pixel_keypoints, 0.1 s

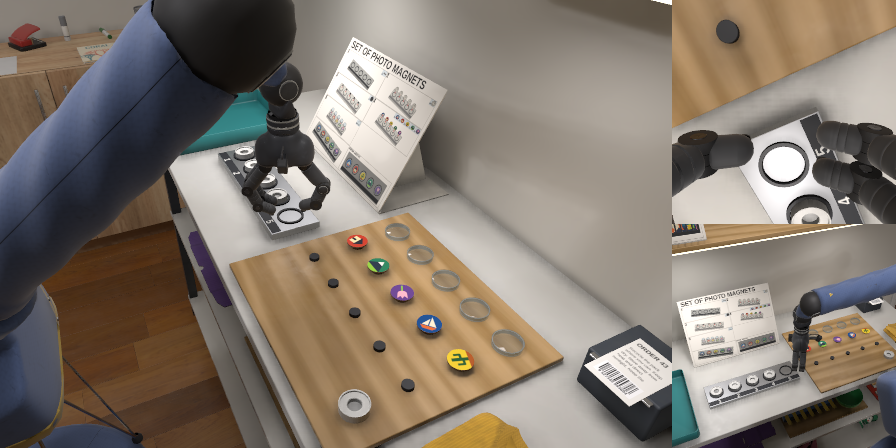R -97 -31 1087, 0 81 59, -100 -2 2, 44, tips 0 -34 159, 15 33 160, -15 33 160. Base. Camera 672, 0 -82 -57

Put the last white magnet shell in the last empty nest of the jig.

R454417460475498461440496462t500500500i500500500m500500500 B500500500
